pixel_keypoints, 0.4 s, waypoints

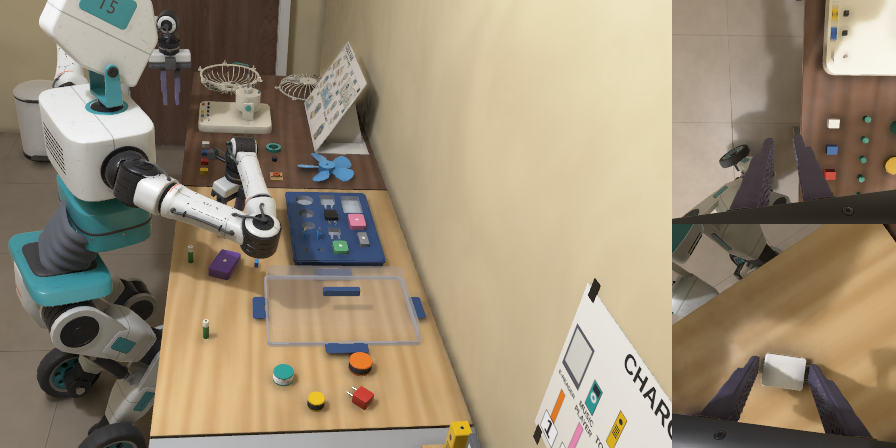R -304 -2 1892, -26 73 63, 58 -40 71, 66. L -539 -404 2224, -10 83 55, 95 -8 29, 26. Base. Camera 1091, 10 -83 -55

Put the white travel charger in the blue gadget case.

R398446499383501503398489494 B500500500
